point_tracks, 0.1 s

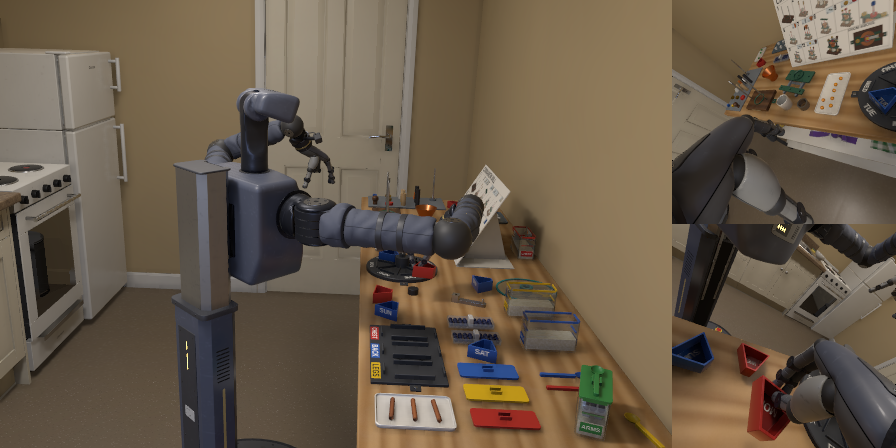R 233 113 1796, -16 93 33, -91 -27 33, 0, tips 15 39 124, 23 53 125, 7 52 125, -10 42 56, -22 42 51. L -58 -138 2108, -3 96 29, -72 18 -67, 96, tips 15 12 123, 23 -106 124, 6 -106 125, -10 -40 66, -21 -39 60. Base. Camera 744, 3 -96 -29
0: (425.5, 223.4, 1.756)
1: (420.2, 263.7, 1.792)
2: (413.5, 261.7, 1.799)
3: (0.015, 0.039, 0.124)
4: (0.023, 0.053, 0.125)
5: (0.007, 0.052, 0.125)
6: (-0.010, 0.042, 0.056)
7: (-0.022, 0.042, 0.051)
10: (318.5, 145.8, 2.073)
11: (304.5, 184.0, 2.069)
12: (330.3, 179.1, 2.147)
13: (0.015, 0.012, 0.123)
14: (0.023, -0.106, 0.124)
15: (0.006, -0.106, 0.125)
16: (-0.010, -0.040, 0.066)
17: (-0.021, -0.039, 0.060)
base: (0.000, 0.000, 0.000)

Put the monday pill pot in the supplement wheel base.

0: (415.8, 216.6, 1.815)
1: (410.7, 256.0, 1.849)
2: (403.8, 254.8, 1.849)
3: (0.017, 0.053, 0.120)
4: (0.022, 0.048, 0.123)
5: (0.005, 0.045, 0.121)
6: (-0.011, 0.042, 0.056)
7: (-0.021, 0.041, 0.052)
10: (318.4, 145.8, 2.073)
11: (304.4, 183.9, 2.070)
12: (330.2, 179.1, 2.147)
